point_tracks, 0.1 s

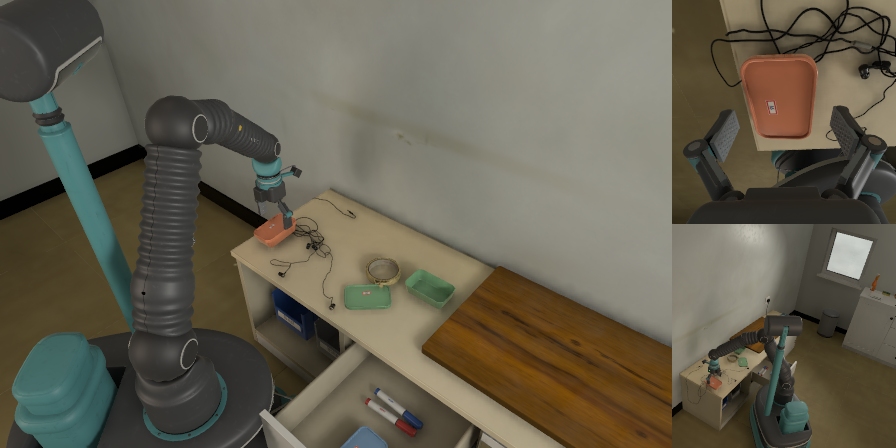R -172 -11 1370, 4 79 61, 73 39 -57, 96. Camera 1282, -4 -79 -61
0: (269.2, 183.8, 1.297)
1: (261.5, 211.6, 1.403)
2: (288.2, 227.3, 1.337)

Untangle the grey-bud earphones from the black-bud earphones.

0: (273.7, 181.6, 1.290)
1: (269.0, 208.0, 1.402)
2: (289.1, 227.4, 1.324)
